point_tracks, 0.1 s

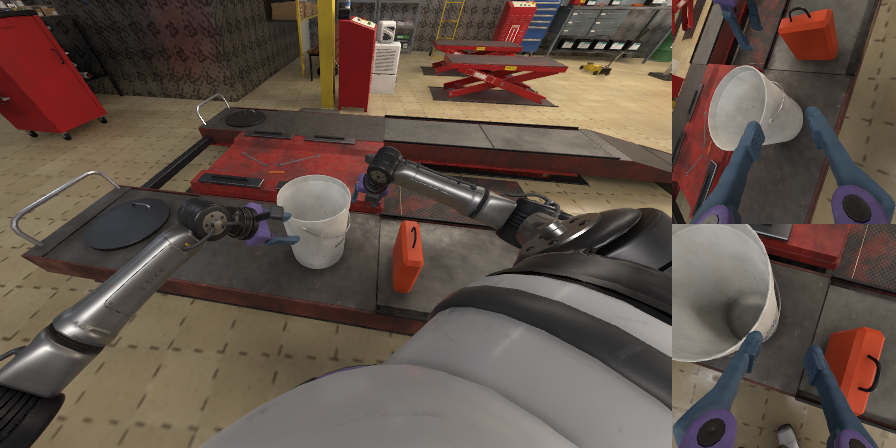R 95 -81 739, -11 28 95, 98 19 6, 52. L -123 11 576, 53 9 84, 39 86 -34, 52. Camera 861, 0 -69 -72
0: (373.7, 181.9, 0.624)
1: (353.1, 196.2, 0.737)
2: (374.4, 200.6, 0.741)
10: (247.1, 222.8, 0.475)
11: (291.8, 239.7, 0.564)
12: (282.9, 215.4, 0.589)

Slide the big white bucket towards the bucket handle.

0: (369.0, 185.7, 0.647)
1: (345.9, 196.2, 0.755)
2: (366.3, 201.9, 0.767)
10: (247.0, 222.8, 0.475)
11: (291.7, 239.7, 0.564)
12: (282.7, 215.4, 0.589)
